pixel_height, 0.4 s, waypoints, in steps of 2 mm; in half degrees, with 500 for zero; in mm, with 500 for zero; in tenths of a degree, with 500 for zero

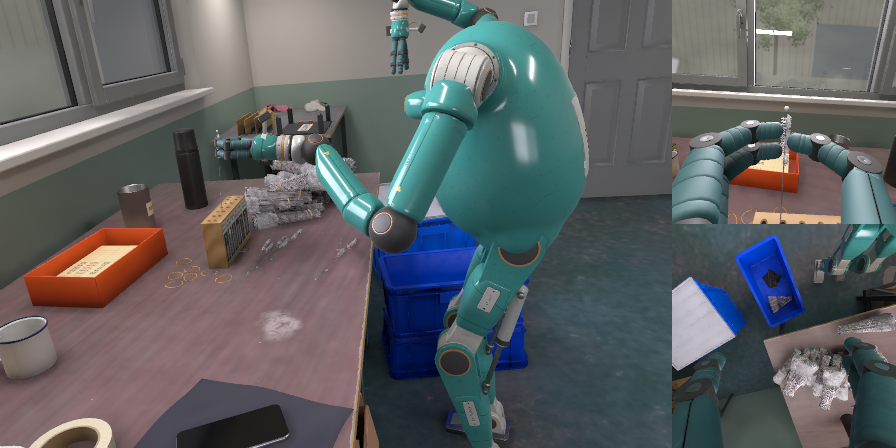R 209 132 1800, 0 100 0, -33 0 -95, 126, tips 0 -75 146, 12 74 147, -12 74 147. L -298 225 1195, -99 -11 9, 9 0 100, 4, tips 0 12 129, 12 -9 131, -12 -9 131. Base. Camera 1273, -3 35 94, 100 8 0

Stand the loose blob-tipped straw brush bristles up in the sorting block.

R401066571 L209145522500501501496t500495497i500503497m500505498 B500500500
